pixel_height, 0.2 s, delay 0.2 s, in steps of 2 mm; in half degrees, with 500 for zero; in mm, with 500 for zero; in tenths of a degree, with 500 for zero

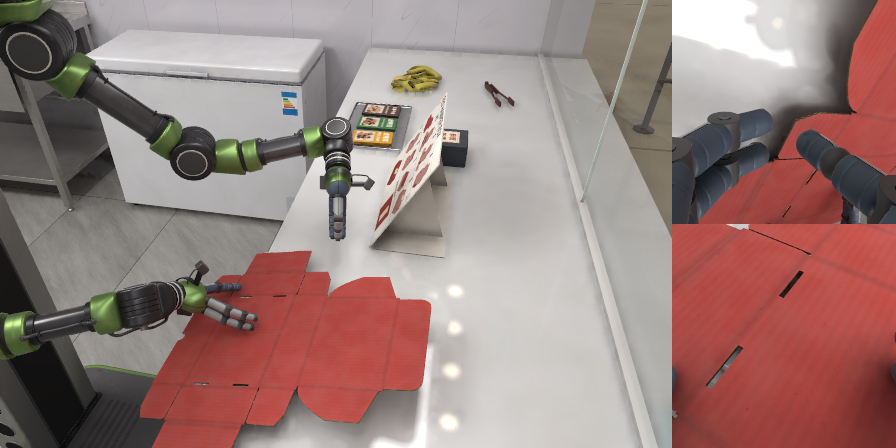R -222 839 839, 86 46 24, 36 -19 -92, 126, tips 0 -76 145, 12 74 147, -12 74 147. L -7 749 976, -2 86 -51, 2 -51 -86, 15, tips 0 16 145, 12 -16 147, -12 -16 147. Base. Camera 1661, -1 60 80, 100 1 0

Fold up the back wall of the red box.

R239304408488501454500t500502501i500500500m500499500 L338231457500501500501t500500500i500500500m500500500 B500500500
